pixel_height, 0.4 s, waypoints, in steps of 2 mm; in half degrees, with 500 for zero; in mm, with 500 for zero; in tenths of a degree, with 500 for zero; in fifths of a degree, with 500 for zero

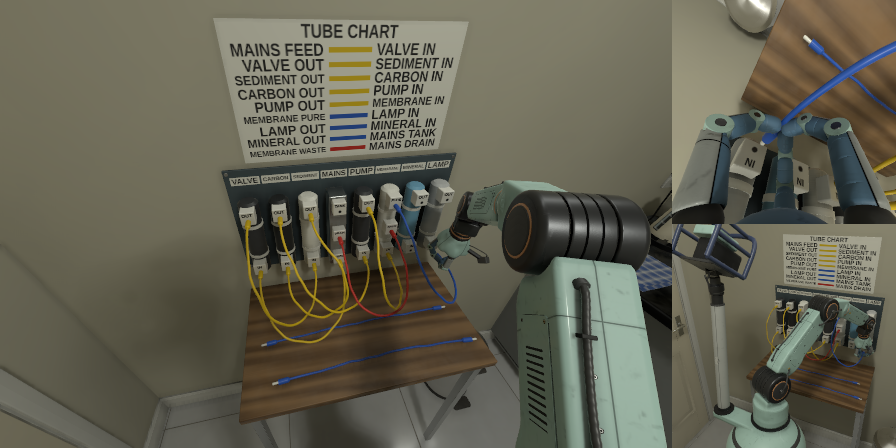R 342 583 591, -4 97 23, -97 2 -25, 1, tips 0 -12 133, 3 4 134, -7 6 133. Base. Head -8 36. Camera 1547, 0 59 81, 100 0 0

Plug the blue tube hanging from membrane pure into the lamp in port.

R438257483505501501507t500516488i478486479m516489482 B501500500 E500500
